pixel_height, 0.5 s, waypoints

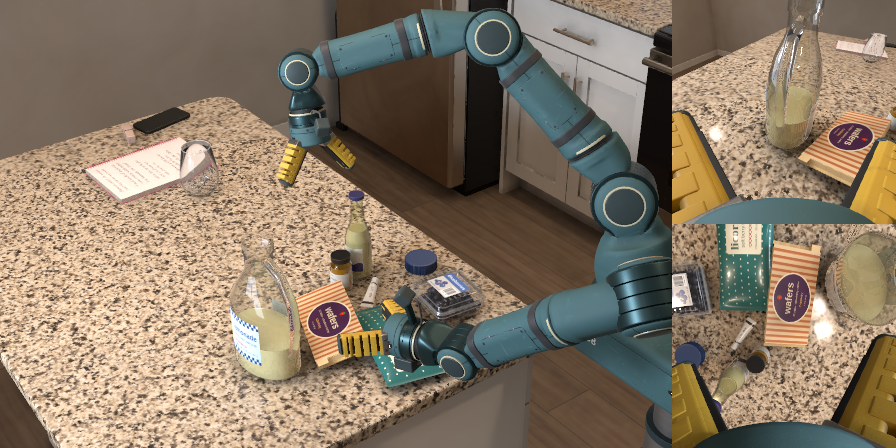R -69 920 1674, 13 96 -26, -87 -2 -49, 86. L 0 1049 1395, -80 14 58, 59 7 80, 87. Camera 1241, -2 52 85, 100 4 0

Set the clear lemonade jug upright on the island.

R274197320474559495500 L361324193500500500500
